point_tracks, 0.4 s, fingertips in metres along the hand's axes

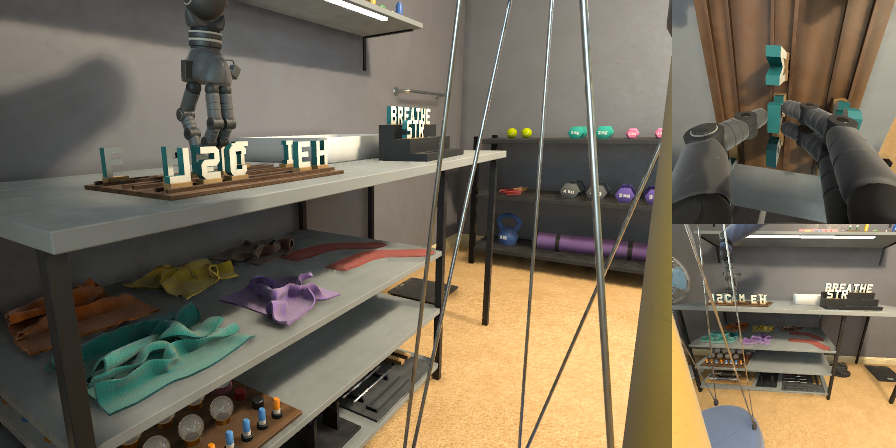R -258 -159 883, -8 95 29, 80 23 -55, 17, tips 0 -33 176, 15 6 176, -15 6 176. Base. Camera 906, -2 -98 -21
0: (204.7, 79.5, 0.848)
1: (199.2, 141.7, 0.893)
2: (211.1, 144.2, 0.873)
3 thumb: (0.000, -0.033, 0.176)
4 index: (0.015, 0.006, 0.176)
5 middle: (-0.015, 0.006, 0.176)
base: (0.000, 0.000, 0.000)

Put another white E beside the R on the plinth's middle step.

0: (204.7, 79.5, 0.848)
1: (200.3, 141.9, 0.891)
2: (210.0, 144.0, 0.874)
3 thumb: (0.000, -0.032, 0.177)
4 index: (0.015, 0.000, 0.173)
5 middle: (-0.015, 0.000, 0.173)
